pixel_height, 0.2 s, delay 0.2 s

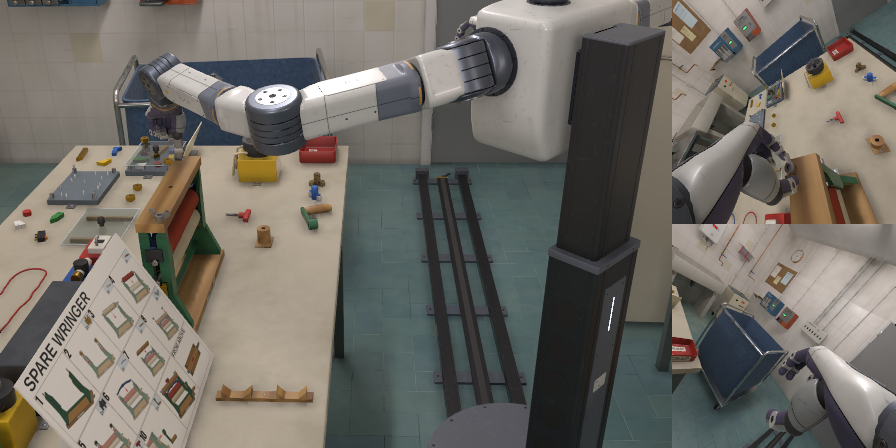R 363 549 2167, -30 87 39, -53 -50 69, 52, tips 15 13 124, 24 80 125, 7 80 125, -10 40 66, -22 39 59. L -354 609 1571, 0 100 0, 26 0 -97, 15, tips 17 -26 124, 15 -68 126, 7 -43 74, -10 -40 66, -22 -39 59. Base. Camera 882, -1 45 89, 100 2 0

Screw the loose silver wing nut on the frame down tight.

R467048333t500500500i500501500m500500500r500500500l500500500 L177149273500521500485t487496498i502504499m500500500r500500500l501500501 B500500500
